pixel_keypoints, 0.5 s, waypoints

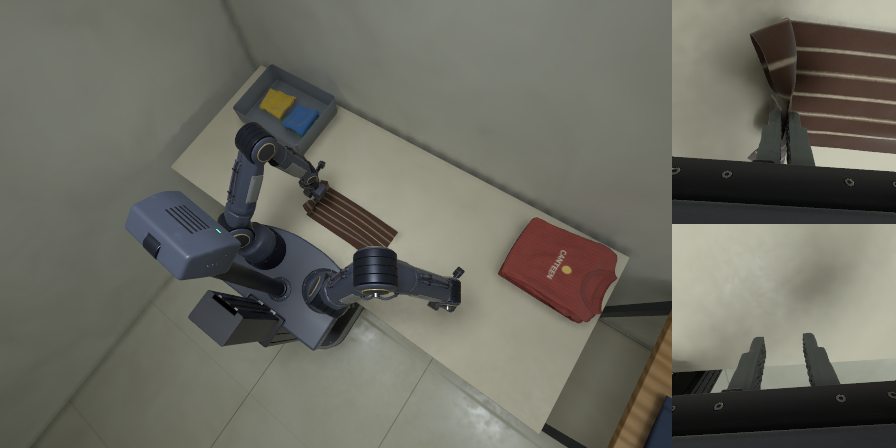R 339 256 1079, 13 31 94, 81 52 -28, 36. L -84 -124 1379, 11 30 95, 81 52 -26, 5. Base. Camera 1341, -13 -30 -94

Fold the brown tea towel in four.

R603604500 L476439492482458495480455492
